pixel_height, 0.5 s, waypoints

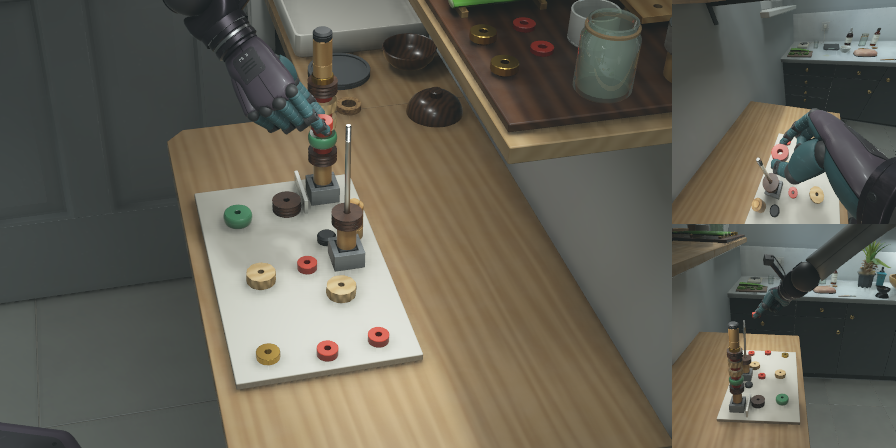R -16 790 1224, 63 77 13, 21 0 -98, 13, tips 16 26 124, 15 65 126, 7 44 65, -10 43 57, -22 41 52. Base. Camera 1061, 0 62 79, 100 -1 0

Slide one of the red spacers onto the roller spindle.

R343112269500500500487t500507499i501493498m500500500r500500500l500500500
